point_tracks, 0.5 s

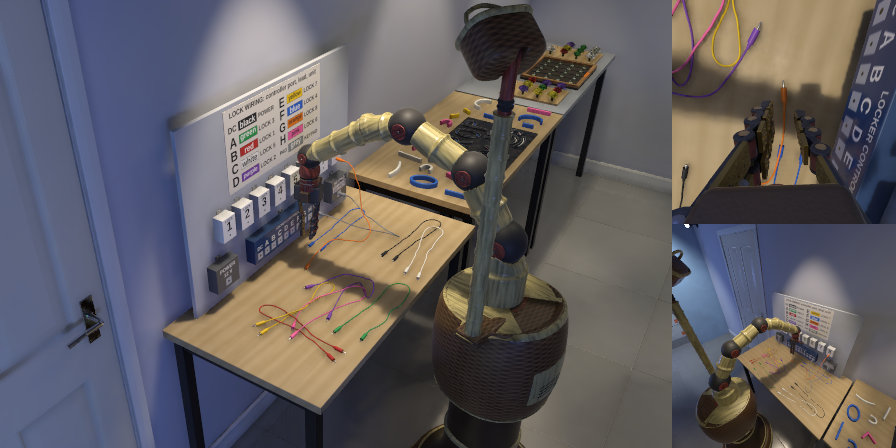R -99 24 2387, -4 89 45, -94 -18 27, 25. Base. Camera 1453, 1 -84 -54
0: (307.5, 198.6, 2.333)
1: (312.6, 231.2, 2.381)
2: (300.6, 228.8, 2.393)
base: (0.000, 0.000, 0.000)

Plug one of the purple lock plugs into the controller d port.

0: (308.8, 223.6, 2.392)
1: (313.5, 254.9, 2.440)
2: (301.9, 252.4, 2.452)
